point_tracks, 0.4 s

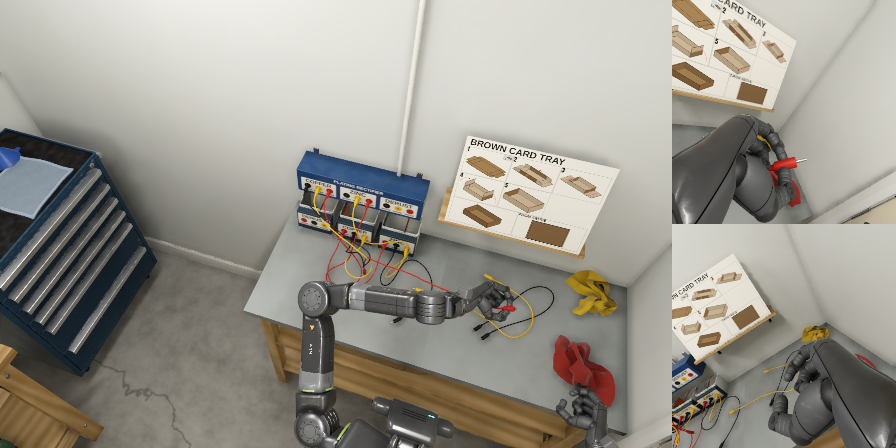R 559 421 1213, -53 -34 78, 81 -47 34, 9, tips 17 29 106, 18 64 108, 6 43 74, -10 40 66, -22 39 59. L 438 217 1237, 85 52 7, -41 74 -54, 0, tips 16 -35 106, 20 -56 108, 7 -45 63, -10 -43 55, -22 -42 51. Base. Camera 1602, -1 -59 -81
0: (610.0, 427.2, 1.120)
1: (559.0, 398.3, 1.208)
2: (566.9, 391.2, 1.218)
3: (0.017, 0.029, 0.106)
4: (0.018, 0.064, 0.108)
5: (0.006, 0.043, 0.074)
6: (-0.010, 0.040, 0.066)
7: (-0.022, 0.039, 0.059)
10: (470.4, 285.0, 1.228)
11: (509.2, 313.1, 1.231)
12: (511.0, 306.3, 1.242)
13: (0.016, -0.035, 0.106)
14: (0.020, -0.056, 0.108)
15: (0.007, -0.045, 0.063)
16: (-0.010, -0.043, 0.055)
17: (-0.022, -0.042, 0.051)
base: (0.000, 0.000, 0.000)

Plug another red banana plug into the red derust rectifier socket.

0: (610.1, 427.2, 1.120)
1: (559.1, 398.3, 1.208)
2: (567.0, 391.2, 1.218)
4: (0.018, 0.065, 0.108)
5: (0.006, 0.044, 0.074)
10: (470.5, 285.0, 1.228)
11: (509.3, 313.2, 1.231)
12: (511.1, 306.4, 1.242)
13: (0.020, -0.051, 0.097)
14: (0.021, -0.041, 0.098)
16: (-0.010, -0.043, 0.056)
